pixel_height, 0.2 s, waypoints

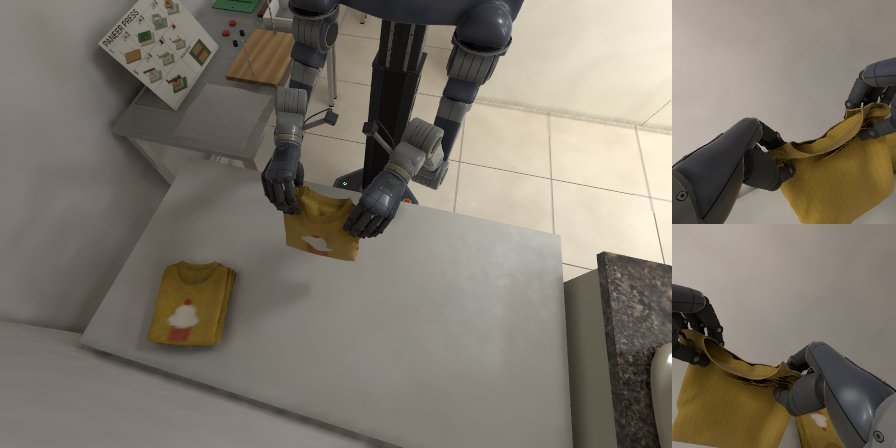R -104 600 340, 15 80 -59, -30 -53 -79, 4, tips 16 37 123, 21 56 125, 4 56 125, -12 51 122, -28 52 109. L 18 601 293, -50 80 -34, 30 53 79, 6, tips 16 -36 124, 22 -57 126, 4 -57 126, -12 -51 122, -27 -52 109. Base. Camera 943, -2 90 44, 100 3 0

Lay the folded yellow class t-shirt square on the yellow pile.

R295206343500500500496t500514495i499490496m501496498r500499500l500500500 L350224342500500500494t501482494i499511496m500506497r500500500l500500500 B551479481
